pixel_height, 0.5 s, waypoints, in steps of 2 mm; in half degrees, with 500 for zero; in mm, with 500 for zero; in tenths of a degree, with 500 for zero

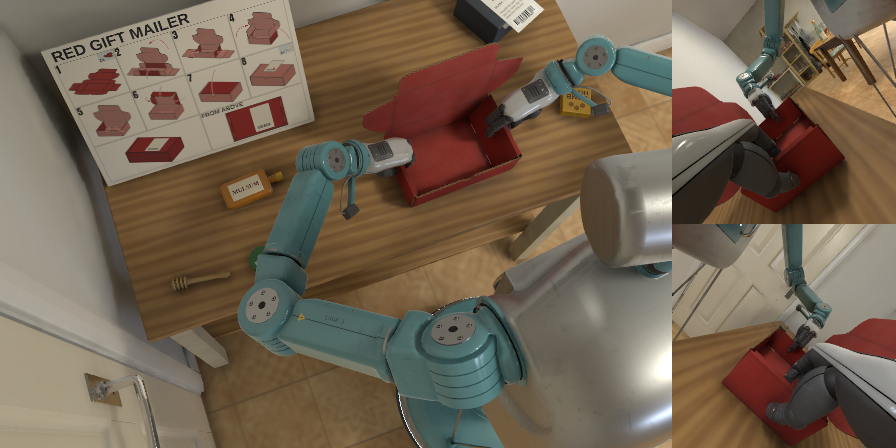R 326 1313 584, -30 95 -12, -87 -32 -38, 12, tips 15 28 124, 15 66 126, 6 45 70. L 133 1314 506, 23 96 12, -87 26 -41, 0, tips 15 -36 125, 16 -56 125, 6 -46 62. Base. Camera 2139, 1 96 29, 100 -1 0

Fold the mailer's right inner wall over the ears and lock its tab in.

R496132407499500495488t503530488i505470488m500499498 L398166412500500500499t503491497i501509497m500500500 B500500500
